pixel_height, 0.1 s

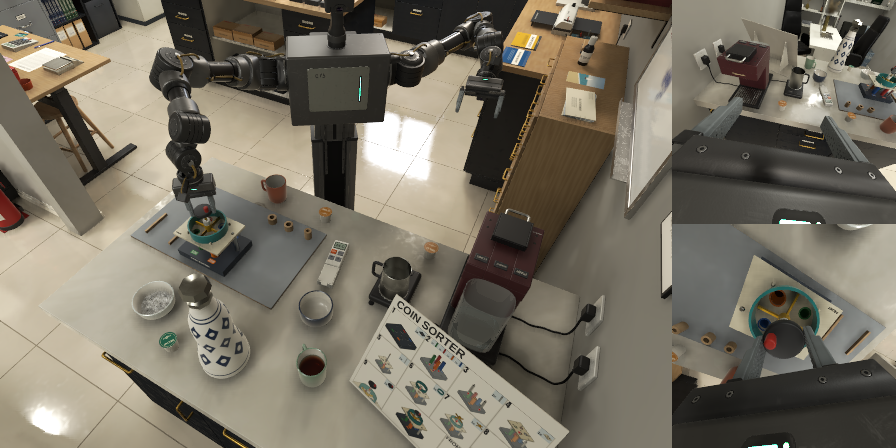R -403 884 855, 0 100 -1, -97 0 -22, 52. L 455 728 1152, -34 36 -87, -92 8 40, 110. Base. Camera 1090, 0 74 67, 100 0 0

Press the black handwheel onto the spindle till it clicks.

R202210200499499500490 L476110361 B500500500
